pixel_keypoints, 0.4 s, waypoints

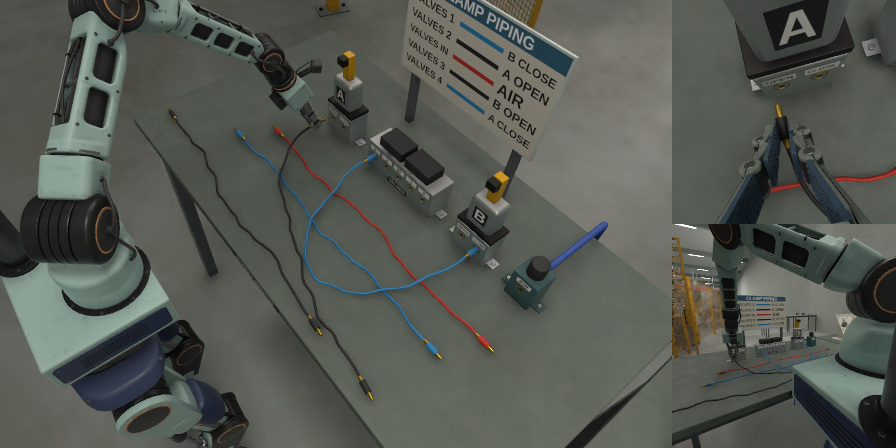R -61 -272 1362, 33 33 88, 60 65 -47, 12. Base. Camera 1008, 0 -59 -81

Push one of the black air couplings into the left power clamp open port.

R464306499479340497484348501 B500500500
